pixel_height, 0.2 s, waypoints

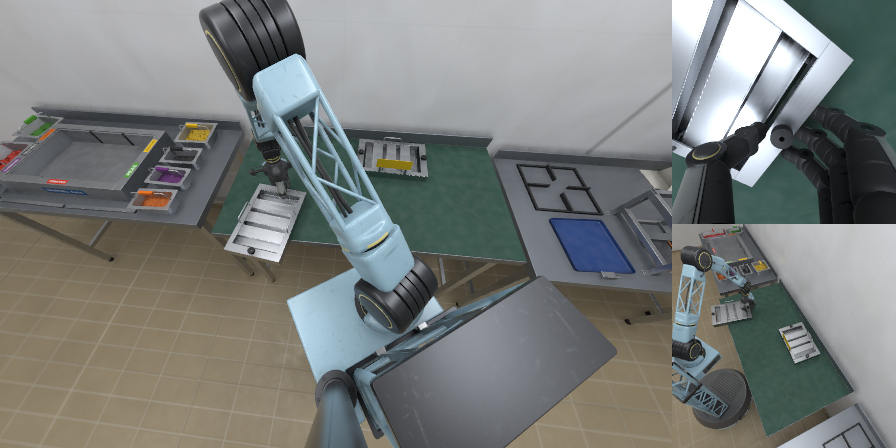R -245 792 658, -1 100 -1, -29 0 96, 33, tips 0 -35 176, 30 39 181, 0 22 179, -30 7 173. Base. Camera 836, 0 86 51, 100 0 0

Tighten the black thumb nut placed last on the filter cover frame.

R283188043500472499486t500535486i500464490m500482493r500500500 B500500500
